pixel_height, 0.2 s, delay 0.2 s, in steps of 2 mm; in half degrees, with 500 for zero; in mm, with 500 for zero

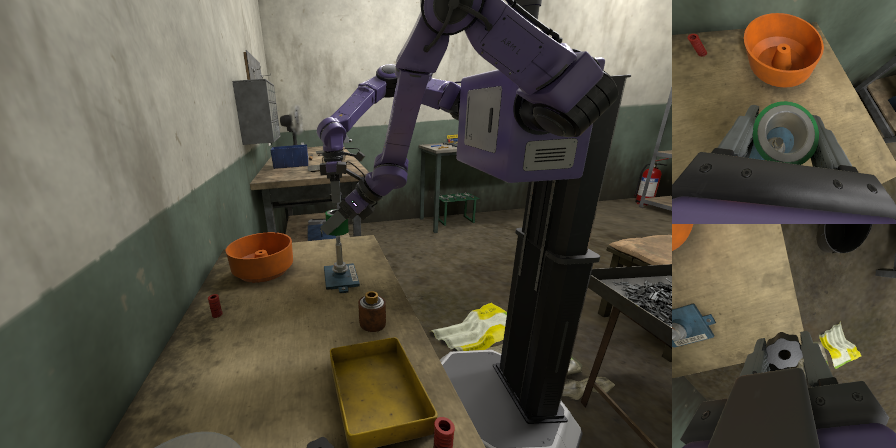R -18 282 1033, 0 100 0, 0 0 100, 42. L -29 286 786, -70 67 26, 35 0 94, 61. Camera 1246, -2 34 94, 100 7 0

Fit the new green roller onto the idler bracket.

R335196482500500500490 L333242452500500500490
